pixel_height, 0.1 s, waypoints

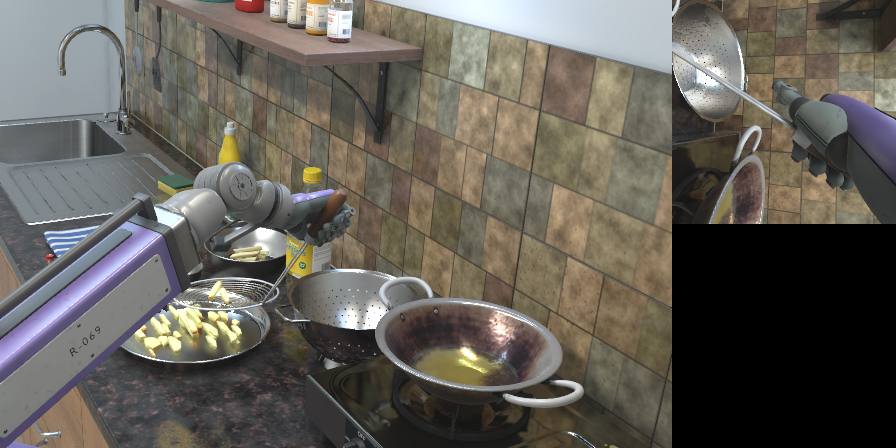R 42 510 1170, 74 67 -9, 26 -16 95, 0, tips 65 96 80, 22 35 73, 5 31 67, -11 29 63, -27 34 65. Camera 799, 2 37 93, 100 -6 0

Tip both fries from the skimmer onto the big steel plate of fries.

R326248275477491492500t499500500i499500497m500501496r500501498l500500498
